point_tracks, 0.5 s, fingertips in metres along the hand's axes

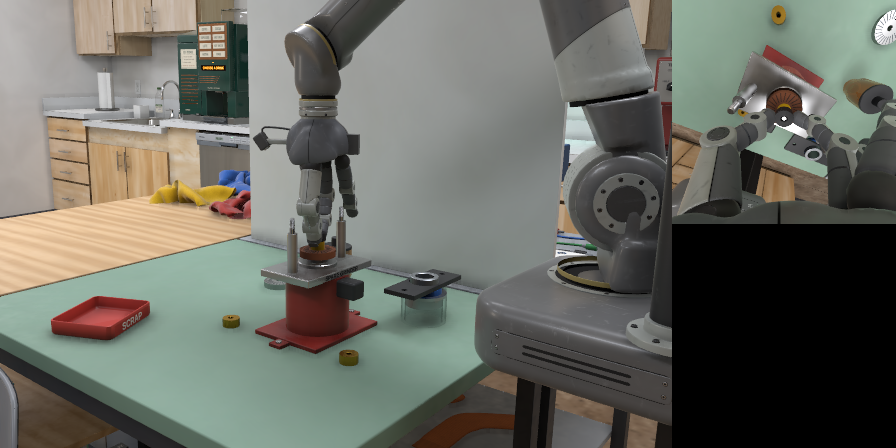R -29 7 1091, -1 98 21, 23 -21 95, 21, tips 0 -23 176, 30 123 158, 0 21 178, -30 120 161. Camera 415, 1 -98 -22
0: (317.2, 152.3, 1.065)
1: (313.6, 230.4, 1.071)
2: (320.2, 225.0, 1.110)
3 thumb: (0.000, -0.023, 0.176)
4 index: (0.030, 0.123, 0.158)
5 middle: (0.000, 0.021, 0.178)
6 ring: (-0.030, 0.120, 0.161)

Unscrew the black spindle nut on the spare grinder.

0: (316.9, 152.3, 1.065)
1: (319.9, 229.2, 1.080)
2: (313.9, 226.1, 1.101)
3 thumb: (0.000, -0.001, 0.166)
4 index: (0.030, 0.109, 0.170)
5 middle: (0.000, -0.012, 0.162)
6 ring: (-0.030, 0.108, 0.169)
